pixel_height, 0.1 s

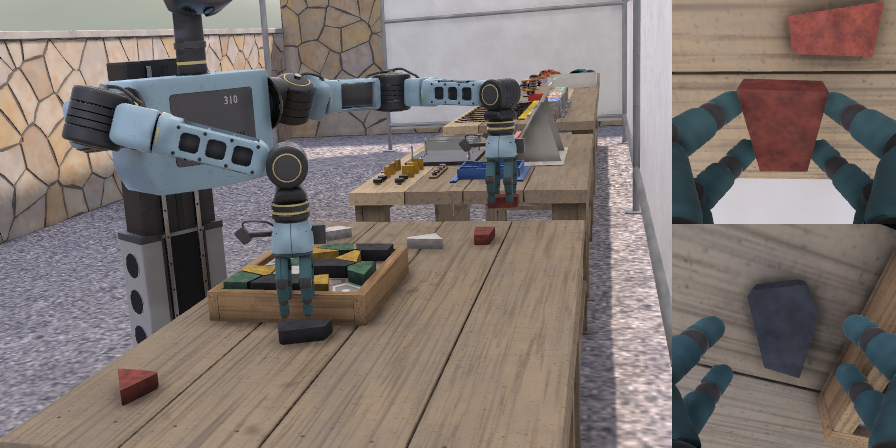R -91 398 1299, -1 100 1, 0 -1 100, 73, tips 19 -45 131, 19 45 131, -19 45 131, -19 -45 131. L 342 349 1814, -1 100 -2, 32 3 95, 47, tips 19 31 131, 19 -32 131, -19 -26 131, -19 25 131. Base. Camera 464, -2 21 98, 100 7 0

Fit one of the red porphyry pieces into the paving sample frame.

R297306054499500499501t500500500i500500500 L482199115496542501485t500495499i500509499m500510498r500490497
